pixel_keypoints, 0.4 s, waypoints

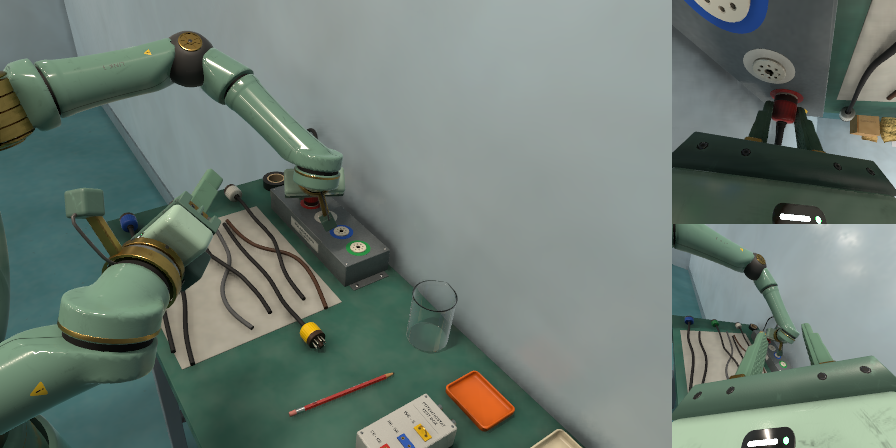R -159 -32 608, 12 -58 81, 73 -50 -47, 48. L -50 -62 1108, -10 15 98, -99 4 -11, 30. Camera 1525, 3 -81 -58

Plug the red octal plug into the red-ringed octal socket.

R320556503344479503380431503 L478436508470458508479458505
